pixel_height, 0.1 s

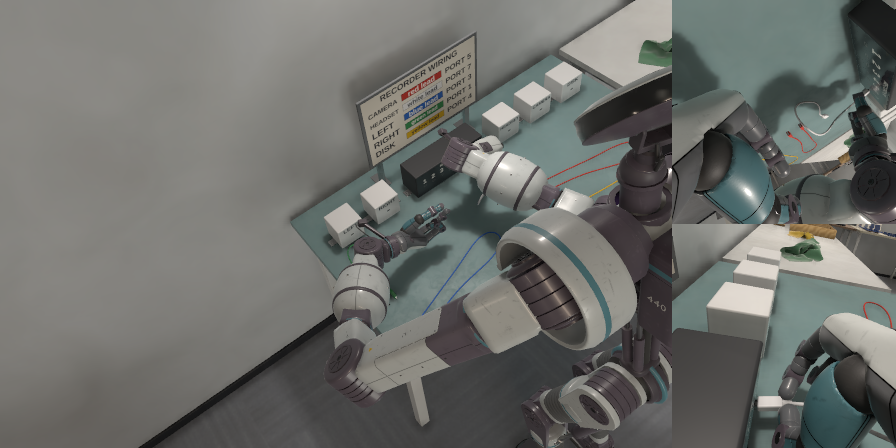R 188 1522 1353, -6 93 37, 93 -8 36, 0, tips 22 45 133, 29 71 138, 9 56 79. L 33 1415 1077, 82 -42 40, -36 -91 -22, 11, tips 21 -36 153, 23 -80 155, 9 -54 93. Base. Camera 1560, -15 79 60, 98 19 0

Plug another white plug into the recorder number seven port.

R478158037496502507500t504508496i501486492m500500500 L440211144500500500499t500499500m500500500 B500500500
